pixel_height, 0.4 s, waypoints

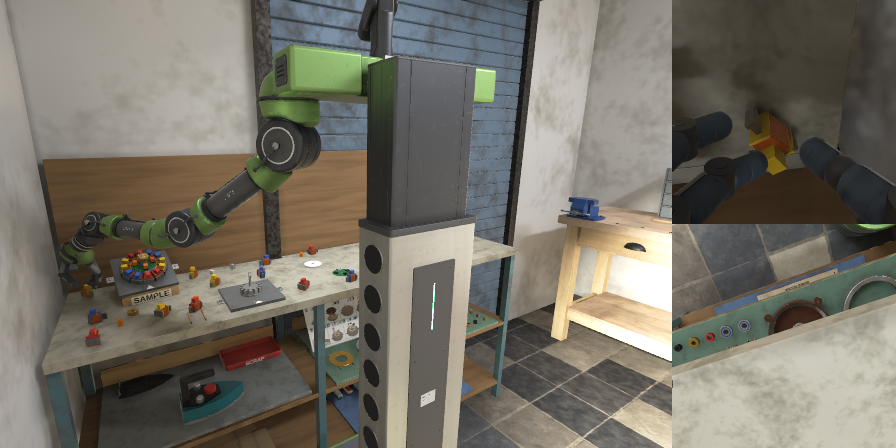R 408 416 1367, 0 100 0, -96 0 -27, 126, tips 0 -75 146, 12 74 147, -12 74 147. L -838 456 1105, -22 94 24, -93 -13 -34, 28, tips 0 18 146, 12 -38 147, -12 -16 147. Base. Camera 519, 0 23 97, 100 1 0

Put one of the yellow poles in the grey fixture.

R439244103500500500500i500500500m500500500 L082288041502501501499t500500500i500500500m500499500
